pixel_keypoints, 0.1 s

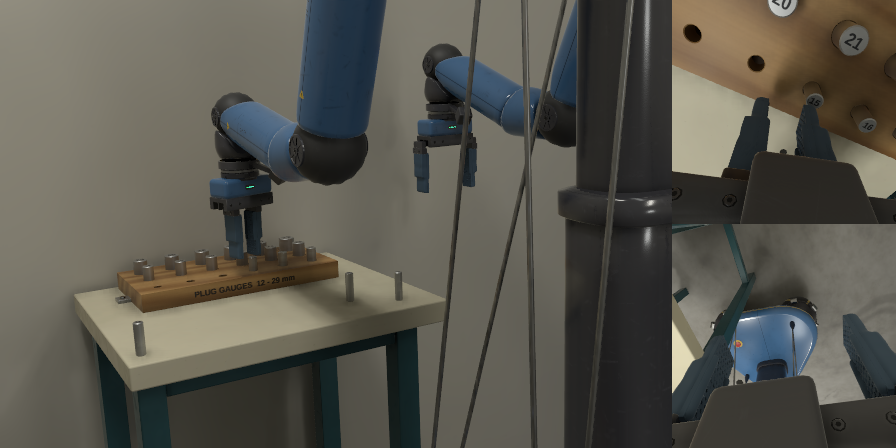R 211 -78 1493, 5 98 19, 90 -13 42, 94. L -153 42 1314, 4 98 19, 73 -16 67, 26. Base. Camera 358, -5 -98 -19

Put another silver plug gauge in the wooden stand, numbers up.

R607344499583442500633433500 L389438465407543465383551465 B500500500
